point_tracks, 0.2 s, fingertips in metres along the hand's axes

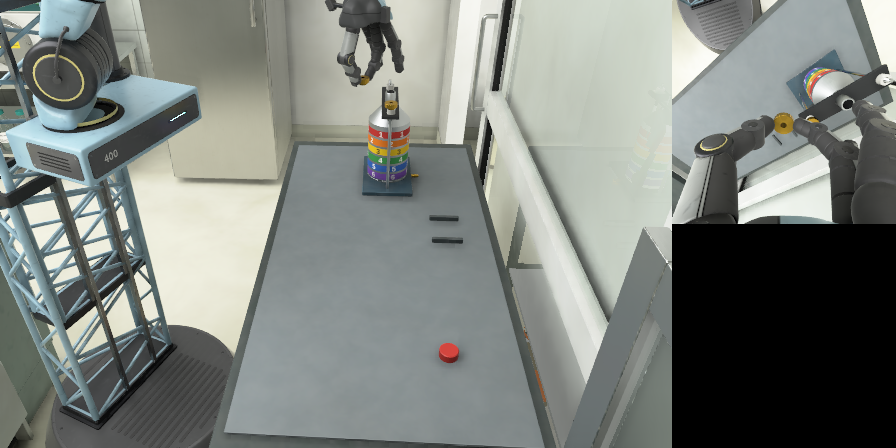R 61 -341 1284, 1 83 56, 66 -42 62, 23, tips 0 -25 176, 30 96 176, 0 22 178, -30 97 175. Base. Camera 787, -1 -82 -57
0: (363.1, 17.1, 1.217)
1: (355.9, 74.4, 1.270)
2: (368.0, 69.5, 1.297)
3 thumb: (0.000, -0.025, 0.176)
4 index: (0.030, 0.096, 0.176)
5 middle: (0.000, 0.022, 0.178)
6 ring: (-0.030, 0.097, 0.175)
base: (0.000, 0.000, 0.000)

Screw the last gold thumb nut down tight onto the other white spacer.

0: (368.8, 10.3, 1.237)
1: (366.3, 66.5, 1.294)
2: (369.0, 62.5, 1.316)
3 thumb: (0.000, -0.018, 0.174)
5 middle: (0.000, 0.012, 0.174)
6 ring: (-0.030, 0.094, 0.176)
